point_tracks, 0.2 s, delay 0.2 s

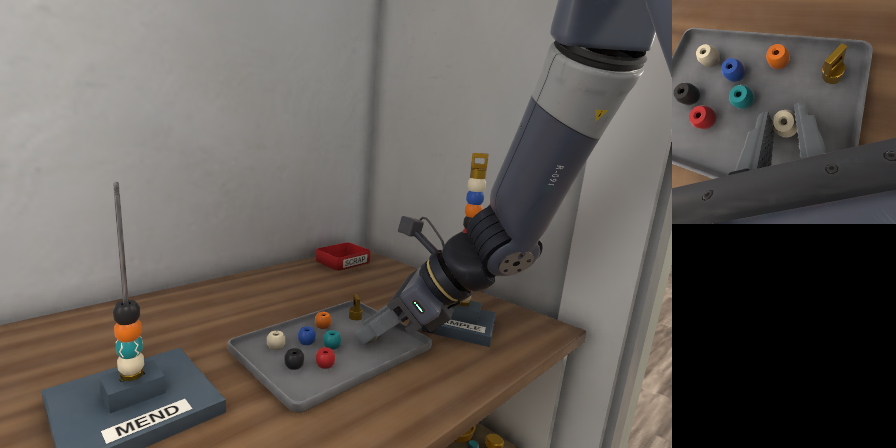R 48 150 611, -68 59 44, 39 -22 90, 24. Base. Camera 314, 4 -97 -24
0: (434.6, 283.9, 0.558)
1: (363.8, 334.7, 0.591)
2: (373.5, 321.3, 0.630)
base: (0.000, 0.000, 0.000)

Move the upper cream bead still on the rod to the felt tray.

0: (434.4, 284.1, 0.558)
1: (362.2, 336.8, 0.586)
2: (374.4, 320.3, 0.635)
